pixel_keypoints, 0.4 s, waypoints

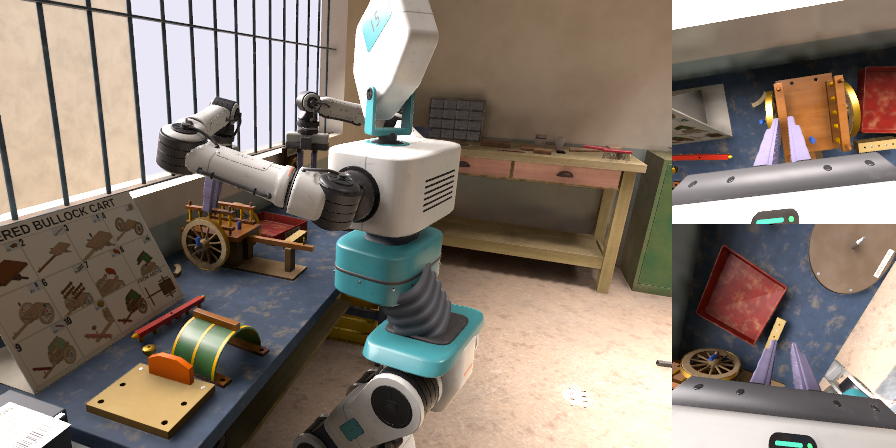R -93 -121 1499, -4 95 30, 100 7 -7, 26. L -339 -48 1275, -23 90 37, 34 -28 90, 15. Base. Camera 1334, 4 -95 -31

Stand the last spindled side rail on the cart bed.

R471385500 L380418504377479499372481509 B500500500
